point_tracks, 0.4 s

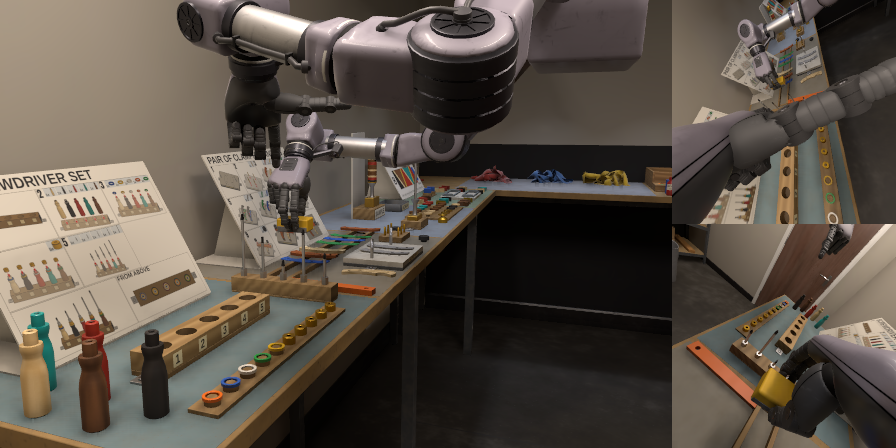R -85 -6 1238, 0 98 17, -29 17 -94, 34, tips 13 20 124, 22 69 125, 5 69 125, -12 43 56, -28 40 51. L -95 -72 815, 3 100 1, 14 0 -99, 76, tips 122 -1 32, 30 -143 97, 5 -40 64, -11 -38 59, -27 -36 55. Base. Camera 1196, 0 -98 -18
0: (294.2, 163.8, 1.217)
1: (299.4, 218.3, 1.264)
2: (290.6, 222.4, 1.213)
3: (0.013, 0.020, 0.124)
4: (0.022, 0.069, 0.125)
5: (0.005, 0.069, 0.125)
6: (-0.012, 0.043, 0.056)
7: (-0.028, 0.040, 0.051)
10: (264.4, 86.2, 0.815)
11: (267.9, 168.8, 0.768)
12: (266.6, 174.6, 0.863)
13: (0.122, -0.001, 0.032)
14: (0.030, -0.143, 0.097)
15: (0.005, -0.040, 0.064)
16: (-0.011, -0.038, 0.059)
17: (-0.027, -0.036, 0.055)
base: (0.000, 0.000, 0.000)

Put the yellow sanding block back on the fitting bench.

0: (294.7, 163.6, 1.219)
1: (298.7, 218.5, 1.259)
2: (292.4, 221.5, 1.222)
3: (0.019, 0.061, 0.109)
4: (0.021, 0.049, 0.119)
5: (0.005, 0.051, 0.117)
10: (265.3, 86.8, 0.817)
11: (268.8, 169.2, 0.770)
12: (267.4, 174.9, 0.865)
14: (0.031, -0.143, 0.097)
16: (-0.011, -0.037, 0.059)
17: (-0.027, -0.035, 0.055)
base: (0.000, -0.003, -0.001)
